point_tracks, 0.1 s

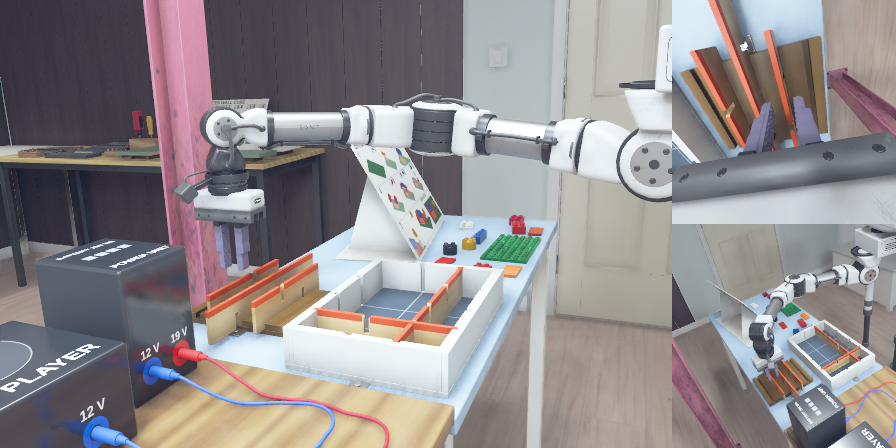R -171 63 1018, 5 97 23, -90 -6 43, 24. Base. Camera 385, -4 -97 -23
0: (227.0, 190.0, 0.990)
1: (244.2, 261.4, 1.009)
2: (222.6, 259.1, 1.028)
base: (0.000, 0.000, 0.000)

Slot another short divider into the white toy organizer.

0: (227.9, 207.6, 0.997)
1: (245.1, 278.1, 1.015)
2: (223.5, 275.5, 1.034)
